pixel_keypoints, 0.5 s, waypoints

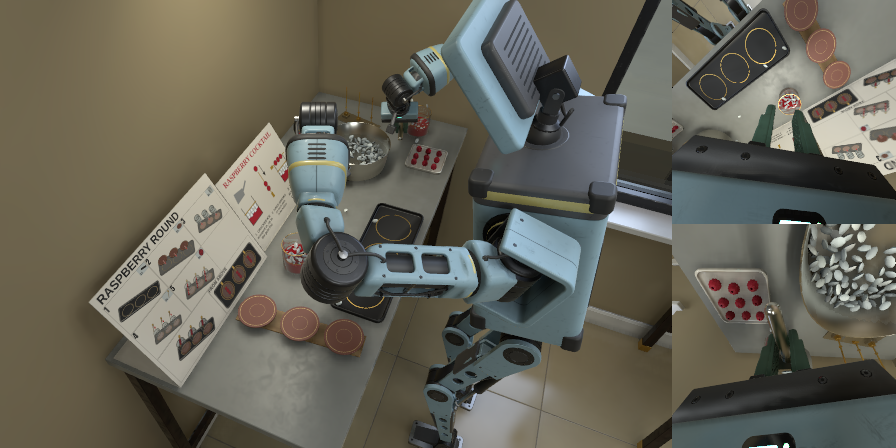R 213 -310 1631, 17 35 92, -98 -4 20, 15. L -35 -60 1118, -1 67 74, -94 25 -24, 25. Base. Camera 1970, 1 -68 -74

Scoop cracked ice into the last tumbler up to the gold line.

R584320503587358499581358497 L482397500 B500500500
